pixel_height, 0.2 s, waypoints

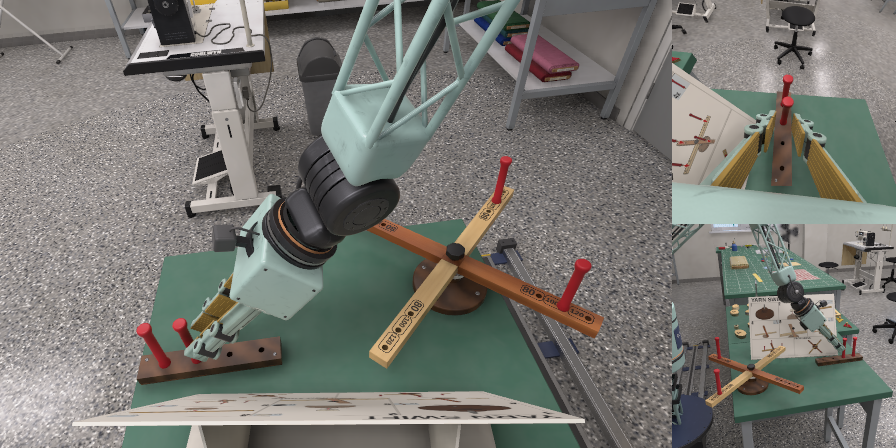R -220 537 355, -64 76 -3, -4 0 100, 33. Camera 623, -4 68 73, 100 5 0

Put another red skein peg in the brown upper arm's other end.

R193340070500500500500
